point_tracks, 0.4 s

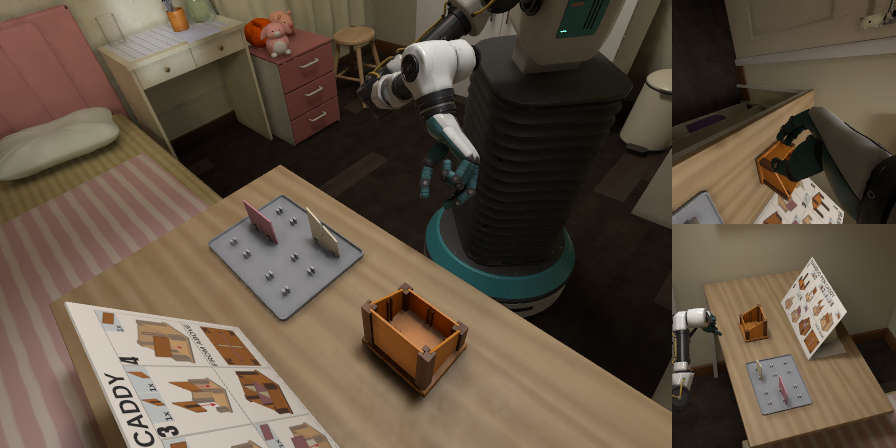R 181 -49 661, -35 90 25, 90 40 -18, 27, tips 15 26 125, 24 68 126, 6 68 126, -10 40 66, -22 39 59. Base. Camera 601, -11 -70 -71
0: (465.7, 130.7, 0.631)
1: (423.9, 190.4, 0.665)
2: (449.0, 200.6, 0.657)
3: (0.015, 0.026, 0.125)
4: (0.024, 0.068, 0.126)
5: (0.006, 0.068, 0.126)
6: (-0.010, 0.040, 0.066)
7: (-0.022, 0.039, 0.059)
base: (0.000, 0.000, 0.000)

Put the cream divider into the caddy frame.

0: (458.7, 136.1, 0.629)
1: (406.7, 186.5, 0.673)
2: (427.7, 201.7, 0.657)
7: (-0.021, 0.039, 0.058)
